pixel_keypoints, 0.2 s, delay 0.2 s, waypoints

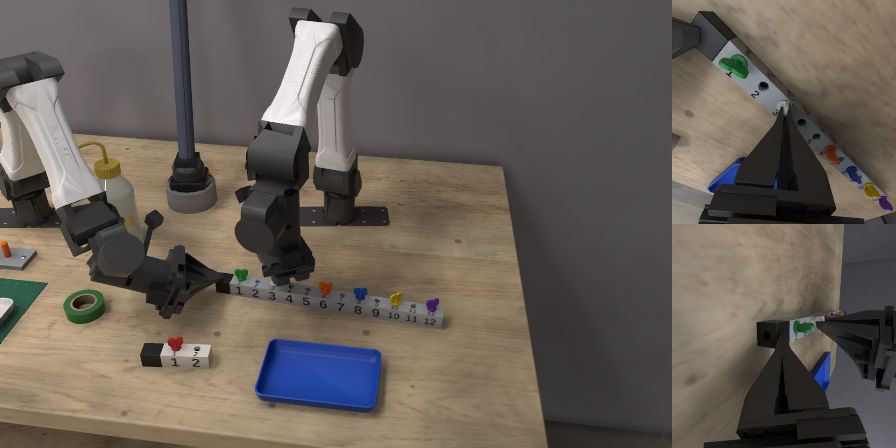R -201 86 1066, 87 28 42, 46 -78 -43, 0. L -100 86 1048, -1 83 56, 92 -21 34, 3. Camera 710, 1 -82 -57

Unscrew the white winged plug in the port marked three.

R310546500378581500382568500 L436485500443572503436579499
